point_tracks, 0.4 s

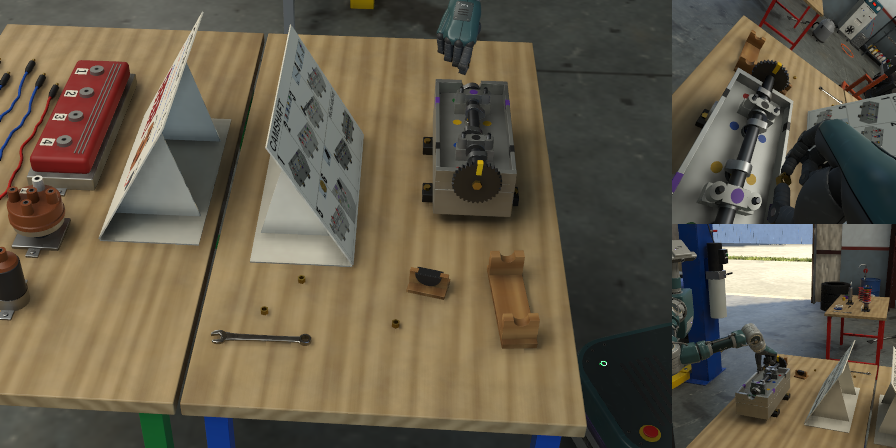R 253 -305 2081, -1 77 64, -27 62 -74, 2, tips 17 33 106, 19 57 108, 6 44 64, -10 43 57, -22 41 52. Base. Camera 1308, 0 -77 -64
0: (468.0, 14.7, 2.004)
1: (463.7, 66.1, 2.089)
2: (461.7, 71.8, 2.073)
3: (0.017, 0.033, 0.106)
4: (0.019, 0.057, 0.108)
5: (0.006, 0.044, 0.064)
6: (-0.010, 0.043, 0.057)
7: (-0.022, 0.041, 0.052)
base: (0.000, 0.000, 0.000)

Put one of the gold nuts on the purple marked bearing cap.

0: (467.3, 15.7, 2.002)
1: (463.0, 67.2, 2.087)
2: (461.1, 72.5, 2.072)
3: (0.017, 0.036, 0.105)
4: (0.019, 0.053, 0.105)
5: (0.006, 0.045, 0.065)
7: (-0.021, 0.042, 0.052)
base: (-0.007, -0.006, -0.008)
